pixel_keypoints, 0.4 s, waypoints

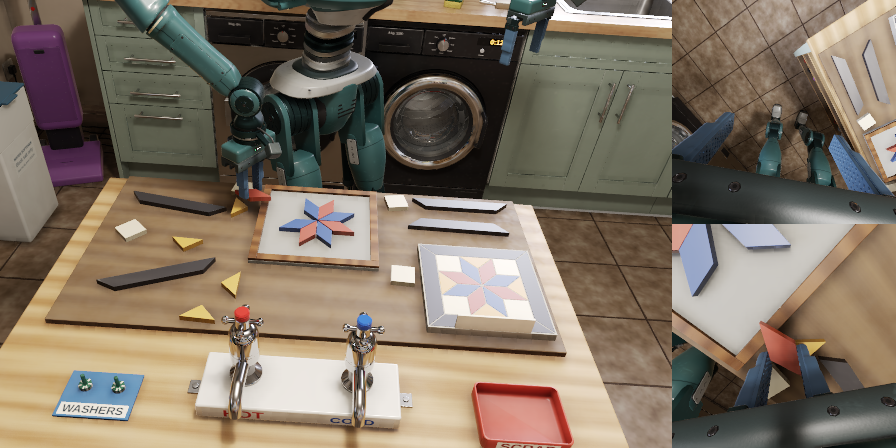R -180 -75 1196, -6 79 61, -59 47 -66, 30. L 398 -370 1223, -5 79 61, -72 40 -57, 110. Base. Camera 1546, 5 -79 -61

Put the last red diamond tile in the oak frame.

R451387482458456480443468485 L697158500 B500500500
